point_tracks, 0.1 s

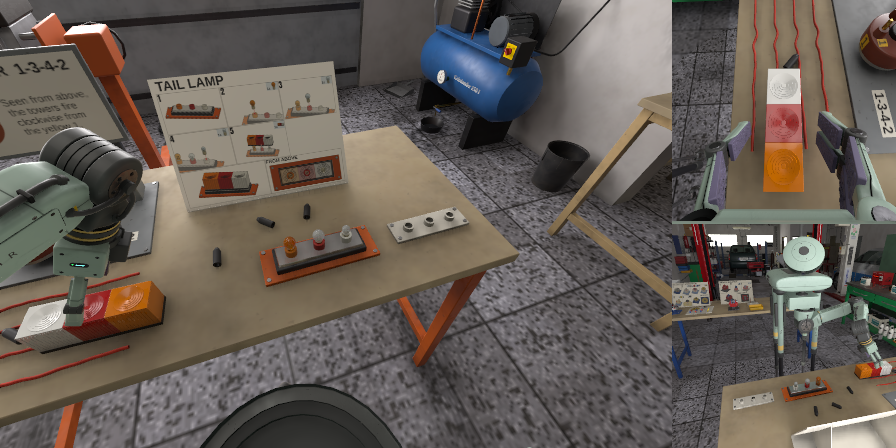R -398 106 463, -50 69 52, -27 -70 66, 82. Base. Camera 1315, 0 -68 -73
0: (87.8, 240.0, 0.400)
1: (72.7, 319.9, 0.429)
2: (91.9, 264.6, 0.496)
base: (0.000, 0.000, 0.000)

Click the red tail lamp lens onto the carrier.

0: (90.2, 243.3, 0.405)
1: (75.1, 322.0, 0.434)
2: (93.8, 267.0, 0.502)
